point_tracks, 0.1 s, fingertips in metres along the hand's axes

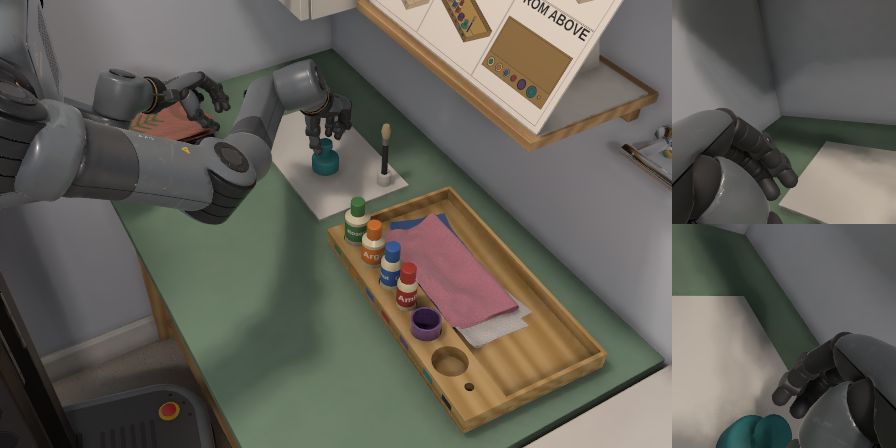R -20 -164 1495, 1 72 69, 48 -61 63, 43, tips 17 17 124, 26 76 125, 6 77 125, -13 40 67. L -226 -208 1461, 54 53 66, -21 84 -50, 30, tips 17 -23 124, 26 -70 125, 6 -71 124, -13 -40 67. Camera 991, -1 -72 -69
0: (323.2, 86.7, 1.411)
1: (316.4, 147.5, 1.475)
2: (332.3, 130.0, 1.514)
3 thumb: (0.017, 0.017, 0.124)
4 index: (0.026, 0.076, 0.125)
5 middle: (0.006, 0.077, 0.125)
6 ring: (-0.013, 0.040, 0.067)
10: (173.3, 72.4, 1.382)
11: (212.2, 124.1, 1.448)
12: (219.9, 103.7, 1.473)
13 thumb: (0.017, -0.023, 0.124)
14 index: (0.026, -0.070, 0.125)
15 middle: (0.006, -0.071, 0.124)
16 ring: (-0.013, -0.040, 0.067)

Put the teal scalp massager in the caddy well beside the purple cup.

0: (323.5, 90.7, 1.416)
1: (316.6, 151.4, 1.480)
2: (332.8, 133.4, 1.520)
3 thumb: (0.017, 0.016, 0.124)
4 index: (0.026, 0.077, 0.125)
5 middle: (0.006, 0.076, 0.125)
10: (173.3, 72.4, 1.382)
11: (212.1, 124.2, 1.448)
12: (219.9, 103.6, 1.473)
13 thumb: (0.017, -0.023, 0.123)
15 middle: (0.006, -0.071, 0.125)
